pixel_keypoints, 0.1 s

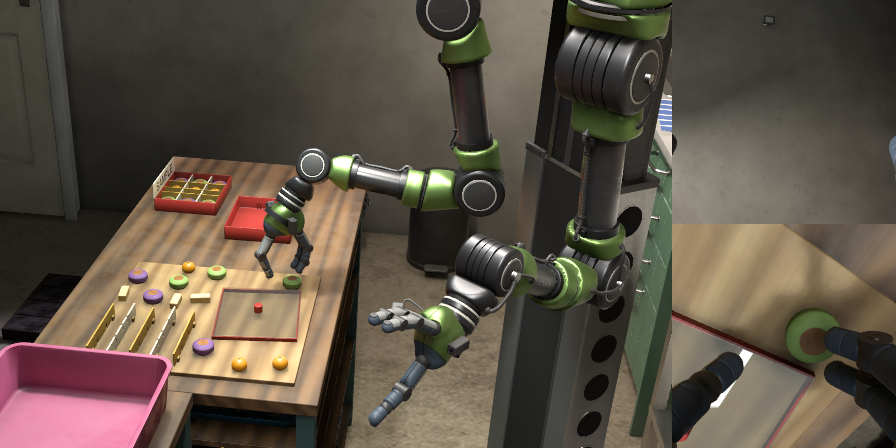R -113 95 1951, -3 90 44, 86 -20 48, 49, tips 0 -34 146, 12 32 146, -12 32 146. L 59 188 1166, -70 30 -65, -3 90 44, 126, tips 0 75 145, 12 -74 147, -12 -74 147. Base. Camera 1023, 3 -89 -45

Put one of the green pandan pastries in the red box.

R448490498435569499460560498t500500500i500500500m500500500 L604667498543787498550648497i500500500m500500500 B502514470
